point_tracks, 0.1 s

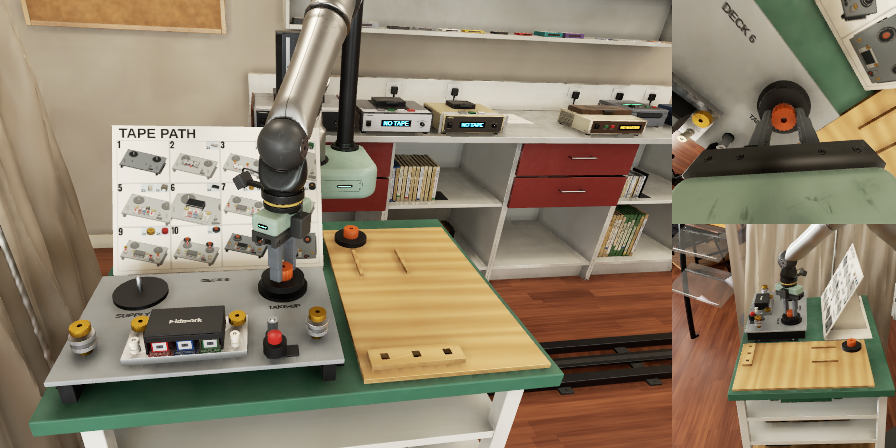R -93 78 766, -5 89 45, 45 -38 81, 33. Base. Camera 509, 5 -89 -45
0: (282.0, 205.2, 0.712)
1: (273.6, 274.6, 0.745)
2: (290.2, 260.7, 0.787)
base: (0.000, 0.000, 0.000)

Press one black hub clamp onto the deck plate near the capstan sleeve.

0: (282.6, 208.1, 0.714)
1: (276.0, 275.6, 0.751)
2: (289.0, 264.5, 0.785)
